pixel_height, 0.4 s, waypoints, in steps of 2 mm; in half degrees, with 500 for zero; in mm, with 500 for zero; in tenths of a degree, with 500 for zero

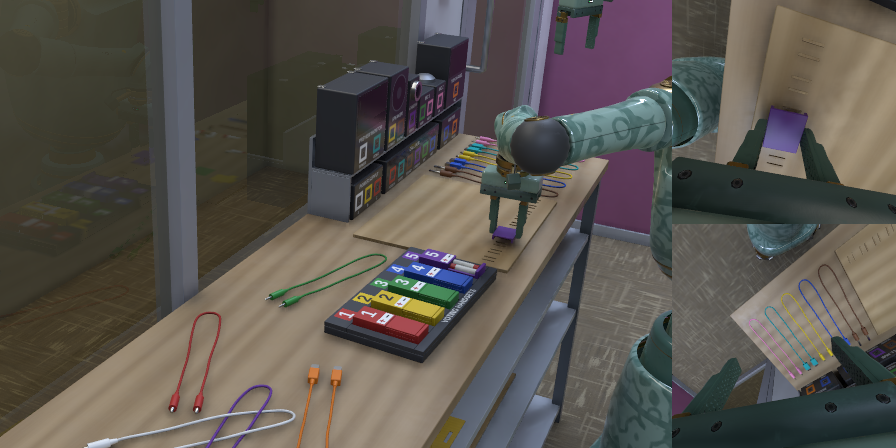R 574 445 2094, 0 100 0, -76 0 -65, 110. L 367 718 1641, 1 100 0, -92 1 40, 41. Base. Camera 1555, 2 40 92, 100 -4 0

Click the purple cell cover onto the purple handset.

R574045555 L499223432504463499493 B500500500
